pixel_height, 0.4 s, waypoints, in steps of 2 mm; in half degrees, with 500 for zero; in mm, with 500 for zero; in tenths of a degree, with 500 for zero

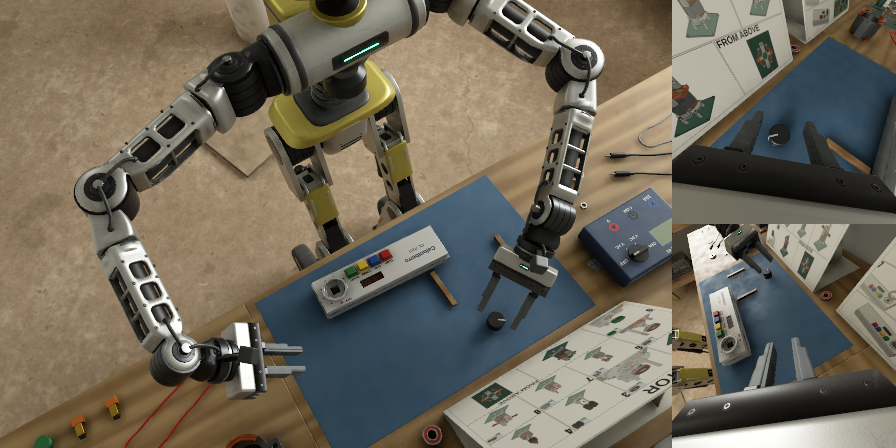R -151 947 235, 75 64 14, 18 0 -98, 22. L 217 1053 341, -44 60 -67, -84 0 55, 56. Base. Camera 1958, -8 89 46, 100 9 0

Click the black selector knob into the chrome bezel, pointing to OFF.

R286363506 L498314450500501500500 B500500500
